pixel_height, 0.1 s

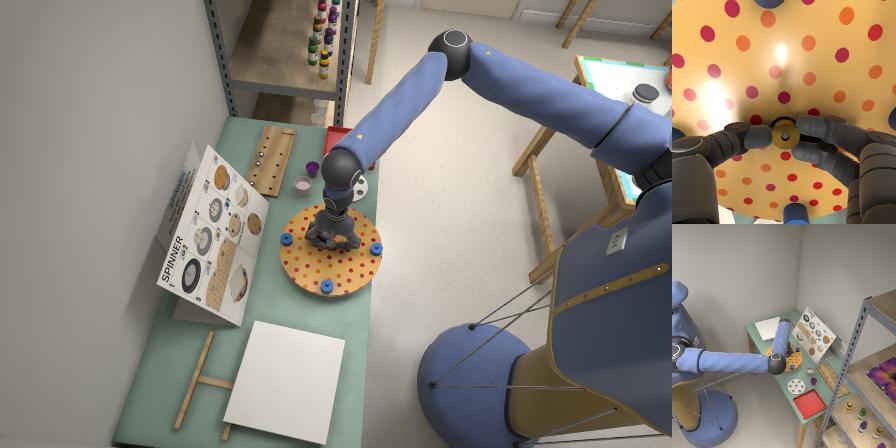R 53 1051 563, 0 100 0, -97 0 26, 20, tips 0 -22 157, 15 22 159, -15 19 158. Base. Camera 1114, 5 85 52, 100 -6 0

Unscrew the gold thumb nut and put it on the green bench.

R331244063500469500484t500504498i500495499m500499500 B500500500
